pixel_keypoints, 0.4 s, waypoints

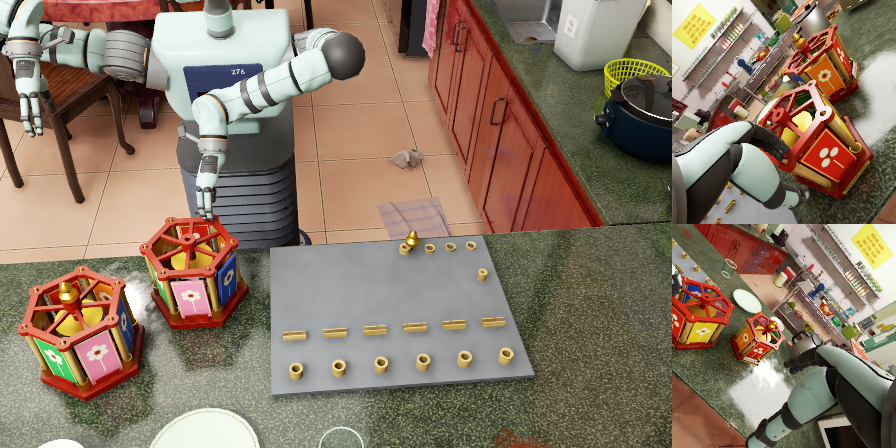R -587 -214 1230, 0 73 68, 8 68 -73, 81, tips 13 -10 103, 18 89 104, 3 90 105. L -268 -37 1308, 0 77 64, 4 -64 77, 45, tips 13 -11 104, 18 -68 106, 3 -70 107. Base. Camera 1036, 0 -73 -68

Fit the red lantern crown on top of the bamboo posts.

R188260499 L366398492377453495370484491t500501500i500500500m500496500 B500500500
